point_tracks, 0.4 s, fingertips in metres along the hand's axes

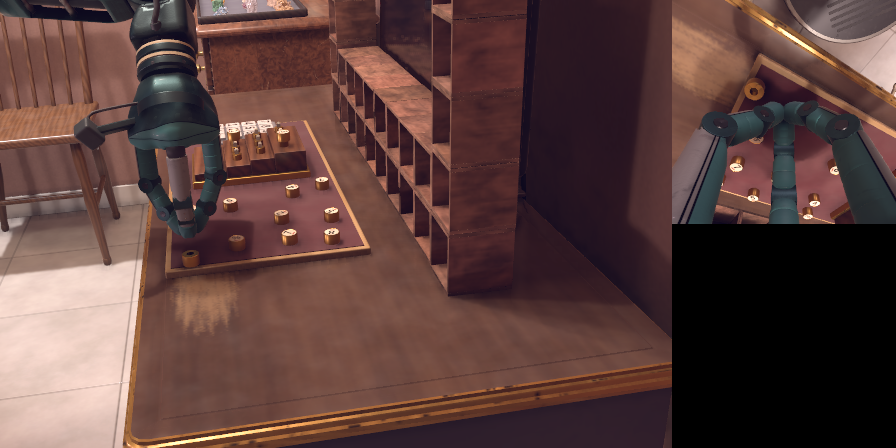R -160 -3 853, 5 91 41, -17 -39 90, 0, tips 0 -8 153, 7 4 153, -7 4 153. Base. Camera 1143, -5 -91 -41
0: (171.6, 111.8, 0.805)
1: (186.6, 223.5, 0.844)
2: (186.6, 216.3, 0.862)
3 thumb: (0.000, -0.008, 0.153)
4 index: (0.007, 0.004, 0.153)
5 middle: (-0.007, 0.004, 0.153)
base: (0.000, 0.000, 0.000)

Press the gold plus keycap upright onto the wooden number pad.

0: (172.9, 121.5, 0.810)
1: (187.8, 232.0, 0.850)
2: (187.7, 224.7, 0.868)
3 thumb: (0.000, -0.004, 0.151)
4 index: (-0.001, 0.000, 0.150)
5 middle: (-0.001, 0.000, 0.150)
